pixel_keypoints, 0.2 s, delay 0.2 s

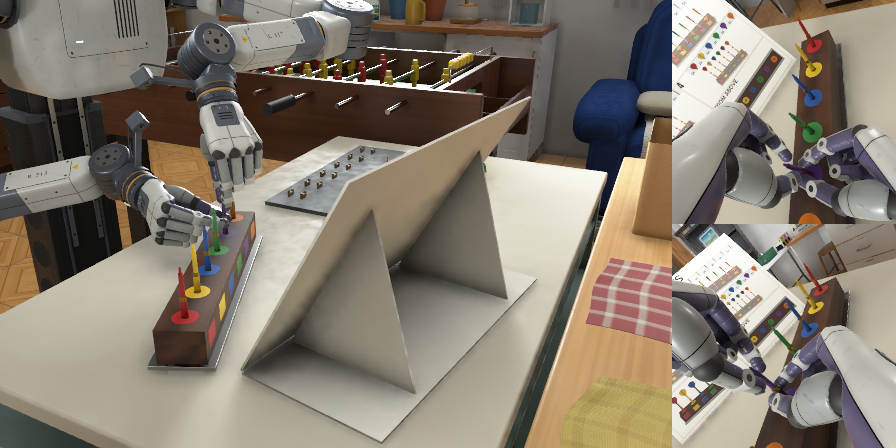R -173 -5 962, 96 26 7, -4 40 -92, 0, tips 15 37 124, 16 55 125, 6 45 64, -10 42 57, -22 41 53. L -166 -38 948, 0 92 39, -42 -36 83, 4, tips 15 -33 124, 15 -60 126, 7 -43 74, -10 -40 66, -22 -39 59. Base. Camera 448, 0 -92 -40

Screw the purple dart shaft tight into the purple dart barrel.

R307462500t501508497i501493498m500500500r500499500l500500500 L382343501382459493394462508t500500500i500500500m500500500r500500500l500500500
